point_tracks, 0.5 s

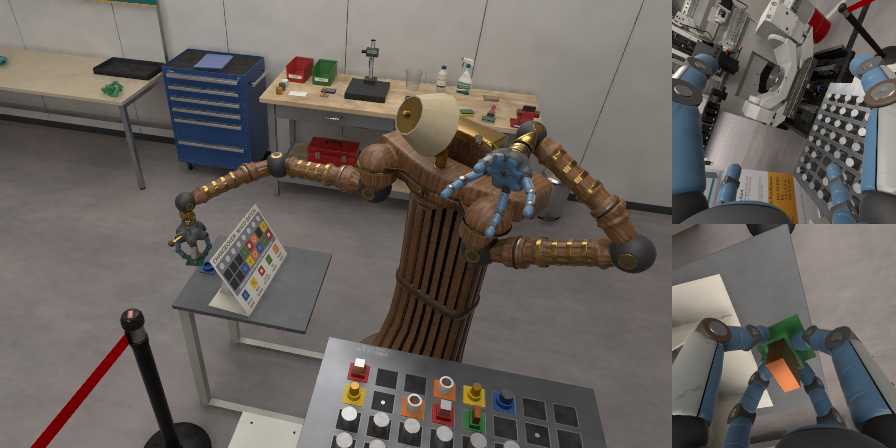R -606 139 2111, -4 80 60, -26 -59 76, 54, tips 0 -37 179, 25 0 177, -1 36 179, -24 0 178. L 374 -55 1230, -59 67 -45, -74 -23 63, 195, tips 0 110 179, 110 0 179, 0 -110 179, -110 0 179. Base. Camera 2346, 3 -79 -61
0: (190.5, 233.3, 2.039)
1: (194.7, 260.7, 2.083)
2: (194.1, 249.7, 2.139)
3: (0.000, -0.037, 0.179)
4: (0.025, 0.000, 0.177)
5: (-0.001, 0.036, 0.179)
6: (-0.024, 0.000, 0.178)
10: (504.7, 171.1, 1.284)
11: (446.1, 192.7, 1.298)
12: (526.3, 210.1, 1.162)
13: (0.000, 0.110, 0.179)
14: (0.110, 0.000, 0.179)
15: (0.000, -0.110, 0.179)
16: (-0.110, 0.000, 0.179)
base: (0.000, 0.000, 0.000)

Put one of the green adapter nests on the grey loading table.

0: (205.8, 221.3, 2.171)
1: (208.3, 246.3, 2.221)
2: (210.0, 238.0, 2.268)
3: (0.000, -0.015, 0.168)
4: (0.000, 0.001, 0.162)
5: (-0.003, 0.004, 0.162)
6: (-0.001, 0.000, 0.164)
10: (504.8, 171.3, 1.283)
11: (446.1, 192.8, 1.298)
12: (526.3, 210.4, 1.162)
